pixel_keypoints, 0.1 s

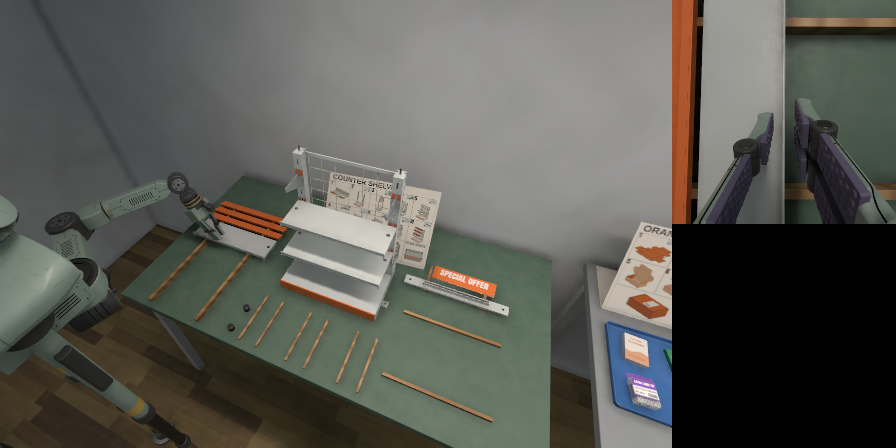R -468 37 1362, 41 76 51, -41 65 -64, 19. Base. Camera 1796, -2 -71 -70

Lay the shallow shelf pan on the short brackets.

R366484507388513507382522507 B500500500
